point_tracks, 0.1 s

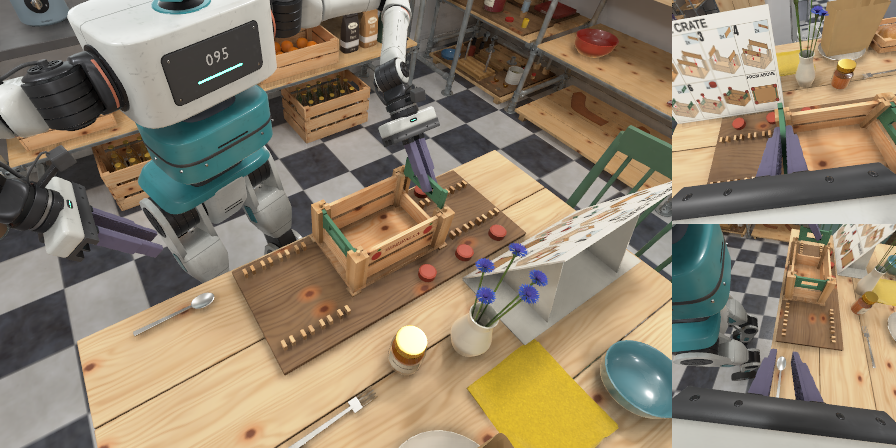R -331 33 697, 48 30 82, 52 66 -54, 27. L 216 -89 903, 36 92 16, -85 39 -34, 8. Base. Camera 801, 1 -64 -77
0: (80.8, 221.1, 0.598)
1: (145.9, 232.5, 0.710)
2: (152.8, 250.7, 0.685)
10: (411.1, 134.8, 0.884)
11: (423.5, 186.6, 0.898)
12: (433.0, 182.1, 0.908)
base: (0.000, 0.000, 0.000)

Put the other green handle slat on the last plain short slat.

10: (411.0, 135.5, 0.886)
11: (424.7, 186.6, 0.901)
12: (431.5, 183.4, 0.908)
